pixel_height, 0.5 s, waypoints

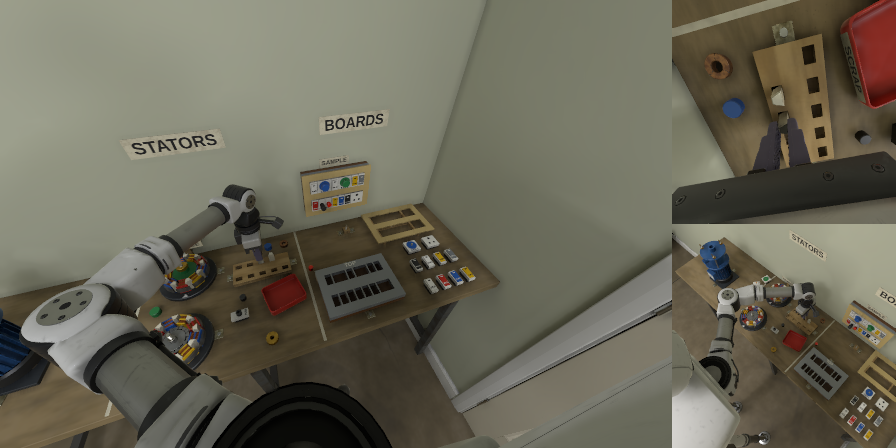R -249 590 488, 0 100 -1, 32 -1 -95, 11. Base. Camera 640, 0 68 73, 100 0 0

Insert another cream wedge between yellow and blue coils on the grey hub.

R246247111500509500489
